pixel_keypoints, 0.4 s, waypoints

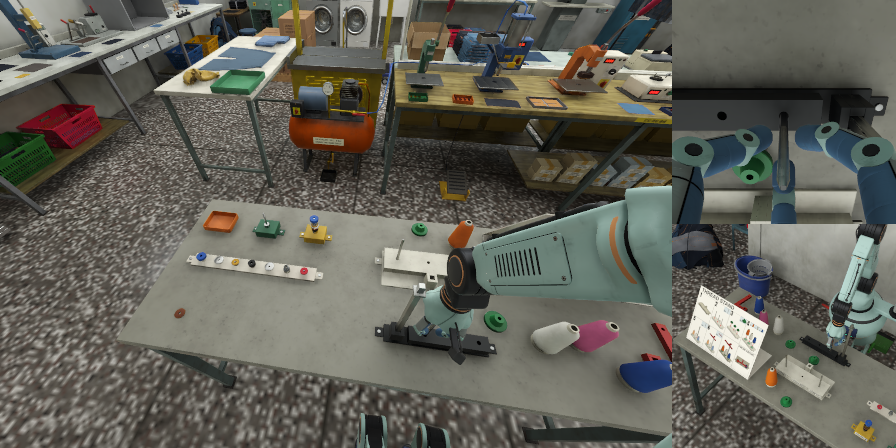R 224 238 575, 0 65 76, -78 -47 41, 21, tips 0 -19 147, 16 9 146, -16 9 146. Base. Camera 1483, 0 -65 -76

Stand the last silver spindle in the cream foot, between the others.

R612619500601657504588644497t500505500i496498500m504498500 B500500500
